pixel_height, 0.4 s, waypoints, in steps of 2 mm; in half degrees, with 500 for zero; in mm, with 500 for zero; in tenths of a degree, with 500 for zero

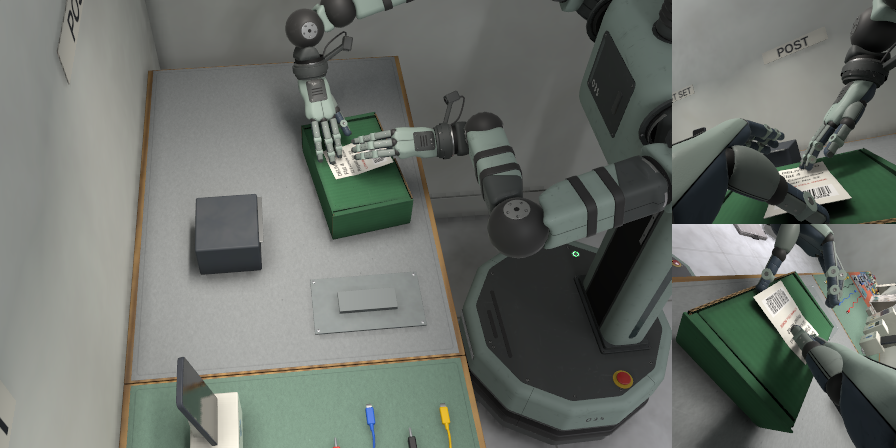R -19 1066 1061, -4 99 11, 27 12 -95, 25, tips 47 87 63, 22 120 81, 6 130 84, -14 120 83. L 75 1030 985, -77 57 29, 63 59 51, 81, tips 14 9 104, 18 -89 104, 3 -90 105, -11 -90 102. Base. Camera 1935, 1 79 61, 100 -1 0

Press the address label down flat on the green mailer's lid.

R321131430506502500485t501500500i500500500m491477518r499501499 L373144452t496504498i500501500m500500500r500501500 B500500500
